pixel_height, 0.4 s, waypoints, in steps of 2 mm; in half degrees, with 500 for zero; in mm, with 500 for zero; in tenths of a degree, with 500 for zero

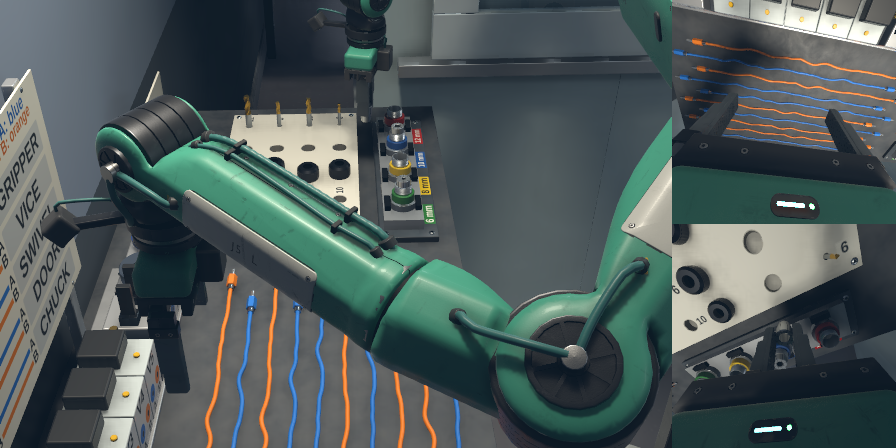R 35 709 1339, -1 100 0, 26 0 97, 21. L -157 559 596, 0 100 0, 1 0 100, 110. Base. Camera 1676, -1 59 81, 100 2 0

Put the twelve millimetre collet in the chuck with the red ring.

R390089486500500500489 L186333559 B500500500
